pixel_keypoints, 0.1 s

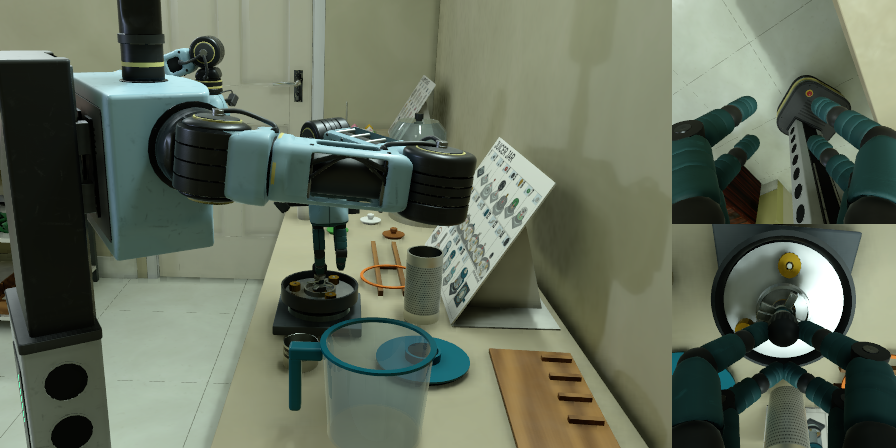R -10 70 1147, 3 95 31, -6 -30 95, 17, tips 18 -17 129, 19 17 130, -19 4 126, -19 -6 126. L -278 -156 1465, -2 95 30, 85 18 -50, 42, tips 18 29 131, 19 -29 131, -19 -29 131, -19 29 131. Base. Camera 521, 2 -95 -31

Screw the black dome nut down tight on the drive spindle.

R490465495488567499495562484t500518493i500471485m500484490r500516492 L373313500387397499364392501t500500500i500500500m500499500 B500500500
